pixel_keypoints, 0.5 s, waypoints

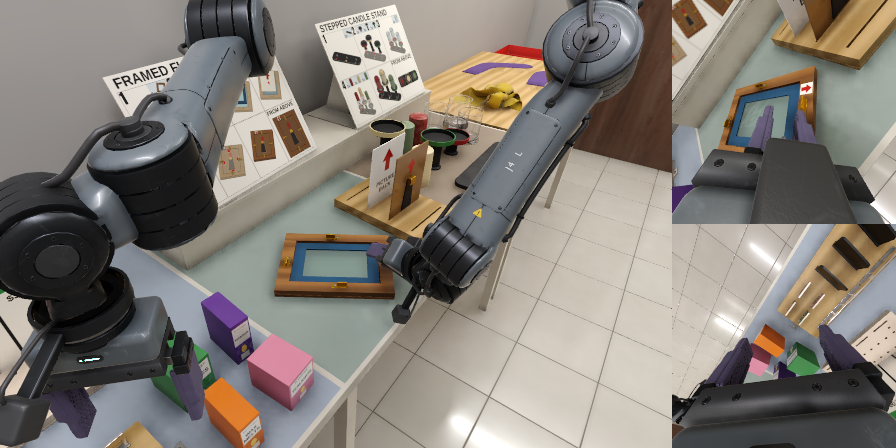R -189 178 399, 3 82 57, -99 11 -11, 94. L 89 63 821, -39 -7 92, 77 53 36, 31. Base. Camera 589, 0 -81 -59

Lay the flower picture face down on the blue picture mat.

L607421505563446487545436469
